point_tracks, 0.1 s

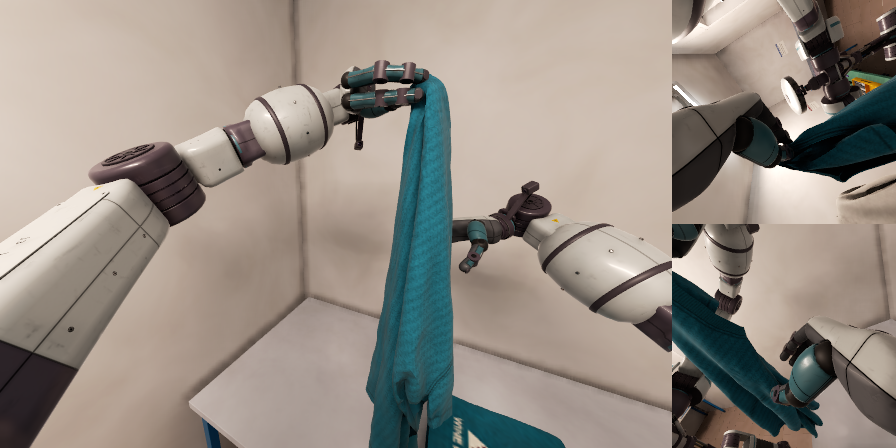R 235 76 476, -57 60 -57, -78 -16 61, 50, tips 22 22 154, 30 93 154, 6 93 155. L 113 -195 326, 72 27 -64, 69 -18 70, 0, tips 25 -49 154, 31 -68 156, 6 -60 153. Base. Head 17 14. Camera 786, 0 -97 -25
0: (459.5, 224.7, 0.544)
1: (464.1, 263.0, 0.454)
2: (428.3, 254.5, 0.497)
3: (0.022, 0.022, 0.154)
4: (0.030, 0.093, 0.154)
5: (0.006, 0.093, 0.155)
10: (350.1, 97.0, 0.404)
11: (415.7, 90.7, 0.333)
12: (409.5, 87.4, 0.319)
13: (0.025, -0.049, 0.154)
14: (0.031, -0.068, 0.156)
15: (0.006, -0.060, 0.153)
base: (0.000, 0.000, 0.000)
head: (0.300, 0.251)

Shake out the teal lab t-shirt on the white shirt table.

0: (464.2, 225.7, 0.531)
1: (470.0, 265.3, 0.442)
2: (432.6, 256.4, 0.484)
3: (0.021, 0.022, 0.154)
4: (0.030, 0.094, 0.155)
10: (350.2, 96.8, 0.403)
11: (415.9, 90.3, 0.333)
12: (409.7, 87.0, 0.319)
13: (0.026, -0.085, 0.137)
14: (0.028, -0.038, 0.143)
15: (0.007, -0.052, 0.148)
